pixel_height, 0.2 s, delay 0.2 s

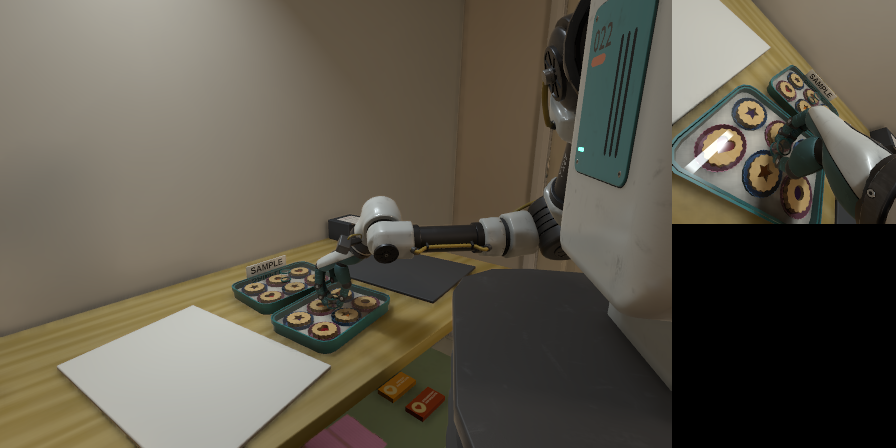R -17 367 733, -2 100 2, -82 -3 57, 15, tips 14 30 124, 24 61 126, 6 59 124, -10 43 56, -22 42 51. Base. Camera 411, -1 26 97, 100 3 0

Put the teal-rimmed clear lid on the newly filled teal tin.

R334302035498500499486t502515496i499492498m500495498r500500500l501500500 B500500500
